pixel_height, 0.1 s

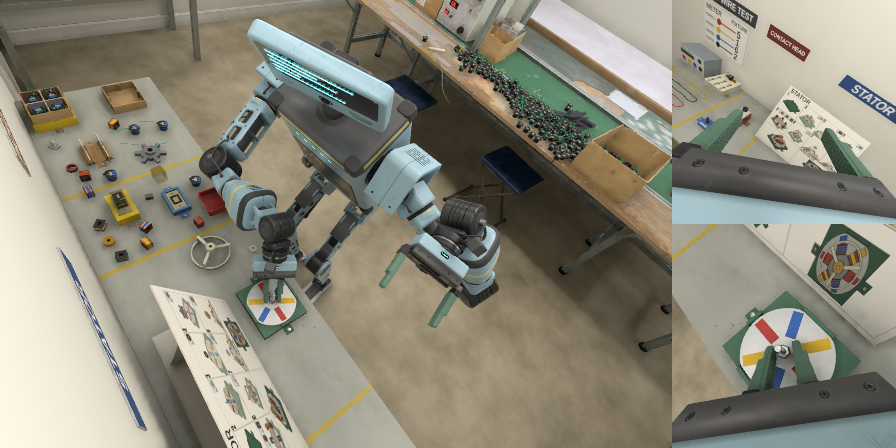R 42 931 399, 8 82 -57, -99 0 -14, 24. L 281 580 267, -52 32 -79, -85 -22 47, 110. Base. Camera 968, 19 79 58, 97 -23 0

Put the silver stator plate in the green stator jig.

R271297037500500500507
